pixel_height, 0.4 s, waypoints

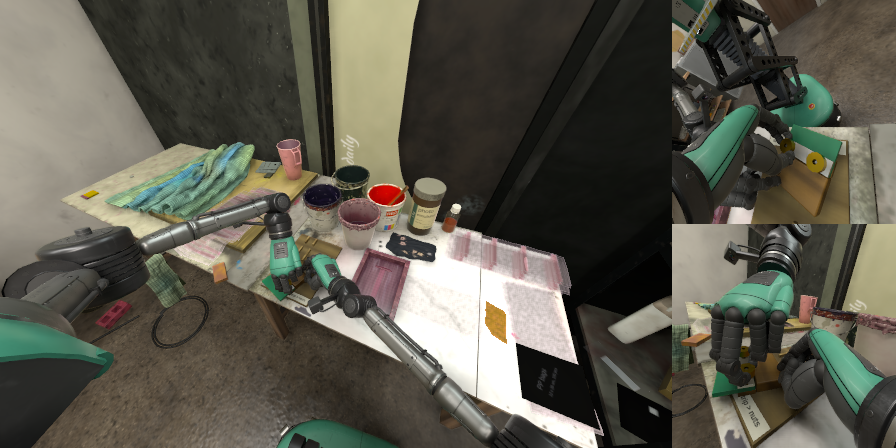R -118 561 391, -65 69 31, -13 -51 85, 0, tips 21 44 80, 16 52 125, 6 44 75, -10 40 66, -22 38 60. L -160 550 352, 3 100 1, -15 0 99, 16, tips 14 -31 124, 24 -62 125, 6 -63 125, -10 -43 56, -22 -41 51. Base. Camera 595, -3 69 73, 100 4 0

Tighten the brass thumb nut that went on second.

R303273025498499498500t500500500i498493498m500500500r500500500l500500500 L285281042500513501485t503483495i498511497m500509496r500500500l501501501 B500501500
